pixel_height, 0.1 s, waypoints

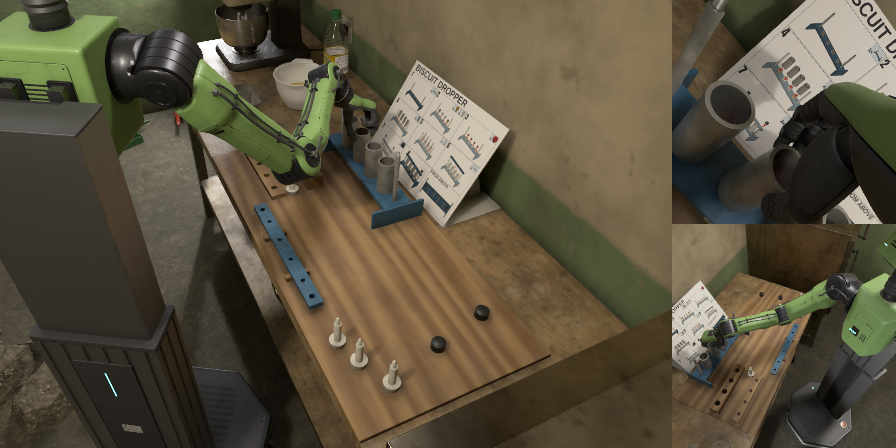R 73 817 1294, 12 99 -11, 79 -3 61, 40, tips 14 20 124, 24 75 126, 6 75 125, -10 40 64. Base. Camera 969, 0 66 75, 100 0 0

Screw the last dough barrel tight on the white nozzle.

R361133152512528509484t502518496i499490498m500491497r500500499 B500500500
